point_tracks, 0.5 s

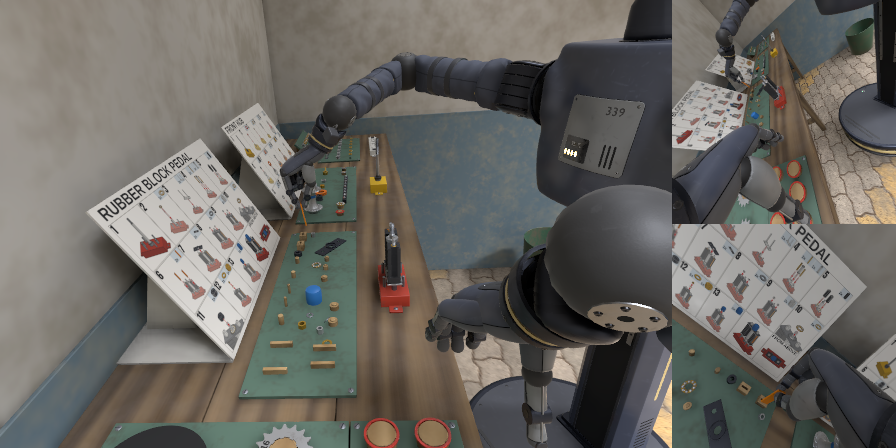R -82 -50 930, 8 91 41, -100 7 3, 0, tips 15 40 124, 17 53 126, 6 45 63, -10 42 56, -22 41 51. L 155 150 381, 6 91 42, 19 40 -90, 96, tips 15 12 123, 21 -106 124, 4 -106 125, -13 -107 122, -28 -104 102. Base. Camera 447, -7 -90 -42
0: (293.8, 151.2, 0.880)
1: (304.1, 201.4, 0.929)
2: (295.6, 202.0, 0.930)
3: (0.015, 0.040, 0.124)
4: (0.017, 0.053, 0.126)
5: (0.006, 0.045, 0.063)
6: (-0.010, 0.042, 0.056)
7: (-0.022, 0.041, 0.051)
10: (511.9, 272.2, 0.331)
11: (535.6, 432.0, 0.329)
12: (466.7, 339.4, 0.433)
13: (0.015, 0.012, 0.123)
14: (0.021, -0.106, 0.124)
15: (0.004, -0.106, 0.125)
16: (-0.013, -0.107, 0.122)
17: (-0.028, -0.104, 0.102)
base: (0.000, 0.000, 0.000)

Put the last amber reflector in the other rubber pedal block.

0: (302.9, 136.2, 0.820)
1: (316.0, 190.5, 0.867)
2: (307.2, 192.4, 0.862)
3: (0.016, 0.050, 0.120)
4: (0.018, 0.044, 0.122)
7: (-0.021, 0.040, 0.052)
10: (512.1, 272.2, 0.331)
11: (535.8, 432.1, 0.329)
12: (466.8, 339.4, 0.433)
